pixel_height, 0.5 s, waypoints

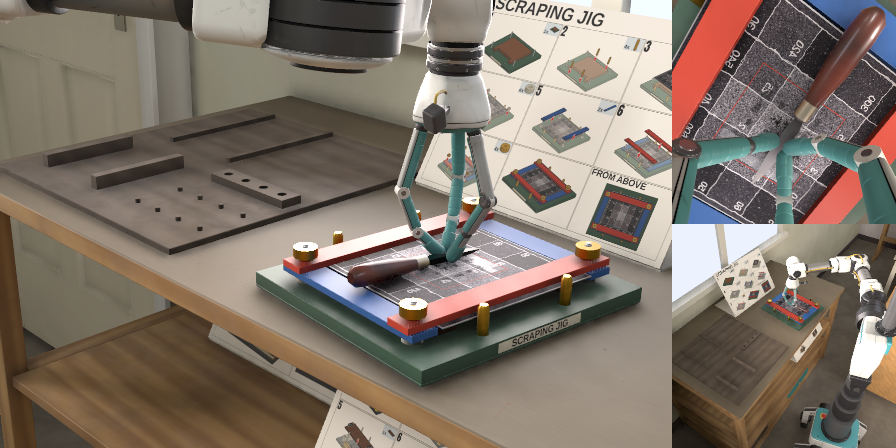R 122 457 1110, -2 100 -2, -66 0 75, 4, tips 0 -11 199, 2 5 198, -7 5 198. Base. Camera 508, 0 36 93, 100 0 0

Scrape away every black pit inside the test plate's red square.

R431245050500482501496t500506499i496494498m505497499 B500499501
